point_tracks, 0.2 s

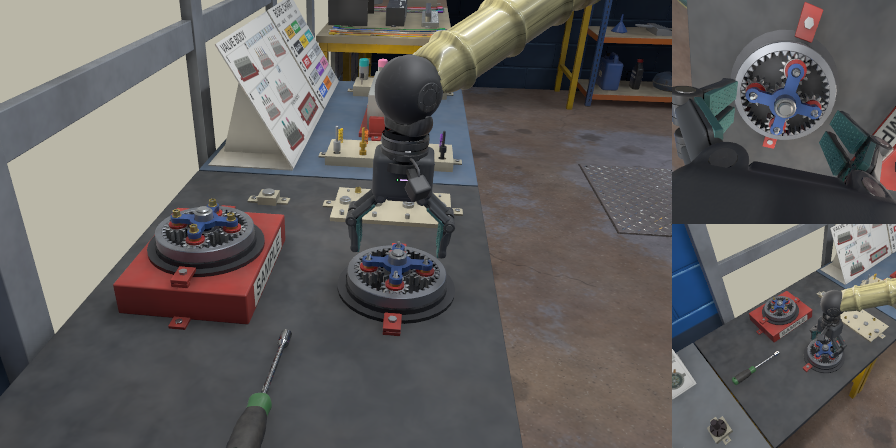R 91 32 869, -1 88 47, -99 -7 11, 110. Base. Camera 509, 0 -88 -47
0: (402.3, 169.0, 0.812)
1: (442.3, 248.1, 0.861)
2: (353.2, 241.7, 0.876)
base: (0.000, 0.000, 0.000)

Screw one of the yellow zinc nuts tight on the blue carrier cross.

0: (404.9, 143.7, 0.828)
1: (430.3, 221.3, 0.881)
2: (369.7, 218.3, 0.889)
